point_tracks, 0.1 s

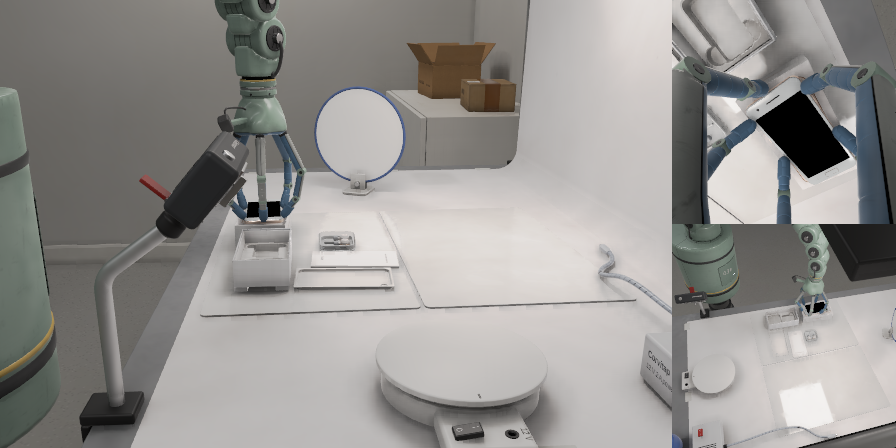R -126 -24 1121, 1 96 29, -10 -29 95, 91, tips 0 -35 189, 35 -11 191, 36 49 192, -35 49 192, -35 -11 191. Camera 368, -1 -96 -29
0: (259.6, 140.8, 1.086)
1: (262.5, 218.5, 1.068)
2: (262.8, 201.2, 1.174)
3: (0.000, -0.035, 0.189)
4: (0.035, -0.011, 0.191)
5: (0.036, 0.049, 0.192)
6: (-0.035, 0.049, 0.192)
7: (-0.035, -0.011, 0.191)

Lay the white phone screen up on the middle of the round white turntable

0: (259.1, 141.9, 1.086)
1: (261.9, 218.2, 1.076)
2: (262.2, 203.6, 1.166)
3: (0.000, -0.031, 0.188)
4: (0.015, -0.005, 0.186)
5: (0.022, 0.031, 0.190)
6: (-0.022, 0.030, 0.189)
7: (-0.015, -0.005, 0.186)
